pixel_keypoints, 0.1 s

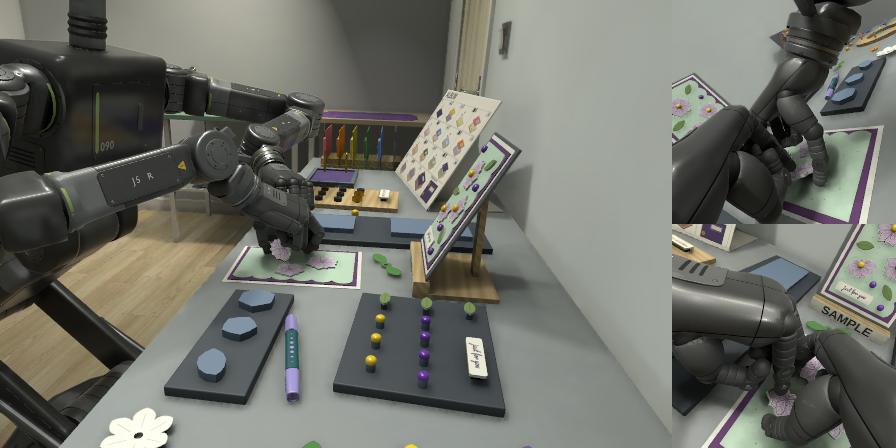R -82 37 826, -1 75 66, 99 -7 9, 51, tips 14 13 124, 24 79 125, 7 80 125, -10 40 66, -21 39 59. L -89 14 825, 11 97 -20, -52 23 82, 0, tips 21 -44 80, 17 -48 124, 7 -44 74, -10 -40 66, -22 -39 60. Base. Camera 325, 3 -95 -32

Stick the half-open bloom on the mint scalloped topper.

R447446500429532500474527500t500500500i500500500m500500500r500500500l500500500 L440416495t500500500i500501500m500500500r500501501l500500500 B500500500
